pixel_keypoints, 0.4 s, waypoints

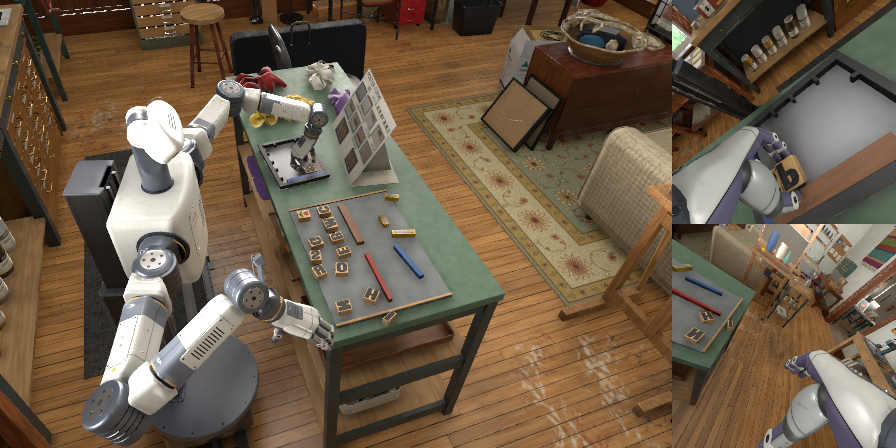R -77 255 1136, -3 71 70, 100 -3 7, 96, tips 15 -12 123, 21 106 124, 4 106 125, -13 107 122, -28 104 102. L -118 -236 1978, 23 61 76, 89 -45 10, 46, tips 15 -16 125, 24 -77 126, 6 -77 126, -10 -42 56, -22 -42 51. Base. Camera 1249, 3 -71 -70

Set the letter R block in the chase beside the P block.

R464619500 L460375500479402500461415500t500501500i500499500m500499500r500501503l501502506 B500500500
